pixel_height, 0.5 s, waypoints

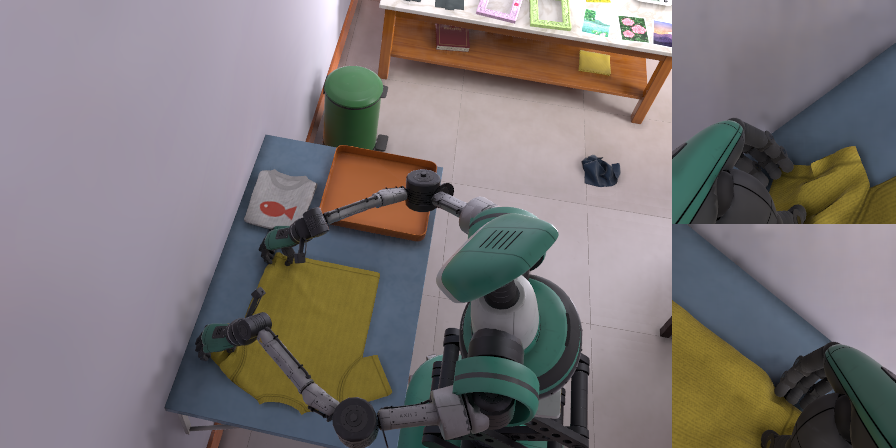R -99 1689 1074, 1 100 -1, -98 1 21, 34, tips 15 22 124, 21 71 125, 4 71 125, -12 72 121, -28 74 109. L -237 1689 806, -2 100 0, 98 2 -20, 34, tips 15 -23 124, 21 -71 125, 4 -72 125, -12 -70 121, -28 -71 109. Base. Camera 1705, 3 81 58, 100 -4 0

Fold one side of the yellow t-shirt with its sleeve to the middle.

R277261011500500499491t500505500i500496500m500495500r500496500l501495500 L219347009500500500476t502482497i500510498m500507499r500505500l501504500 B500500500
